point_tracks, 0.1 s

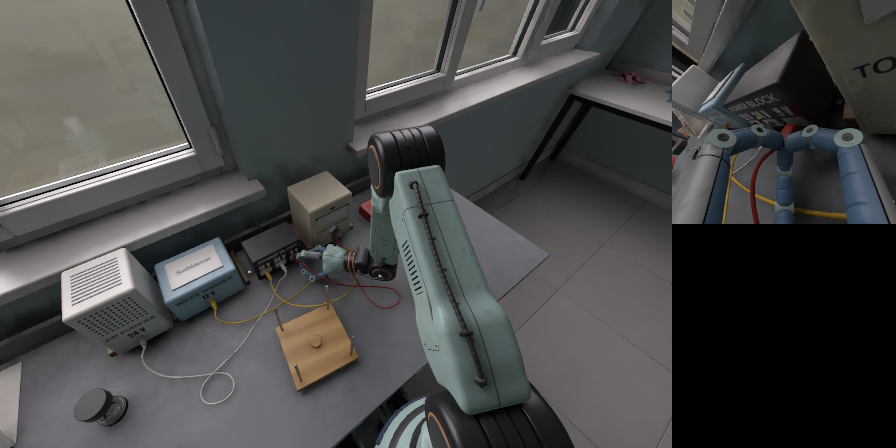R -107 107 820, -92 2 39, 36 44 82, 4, tips 0 -10 134, 8 5 130, -9 6 134. Base. Camera 720, 0 -68 -74
0: (336.4, 260.3, 0.774)
1: (297.2, 257.7, 0.810)
2: (301.0, 260.5, 0.831)
3: (0.000, -0.010, 0.134)
4: (0.008, 0.005, 0.130)
5: (-0.009, 0.006, 0.134)
base: (0.000, 0.000, 0.000)

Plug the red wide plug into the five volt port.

0: (335.8, 259.6, 0.776)
1: (297.1, 257.2, 0.814)
2: (300.3, 259.5, 0.831)
3: (0.000, -0.003, 0.129)
4: (0.005, 0.003, 0.128)
5: (0.000, 0.000, 0.127)
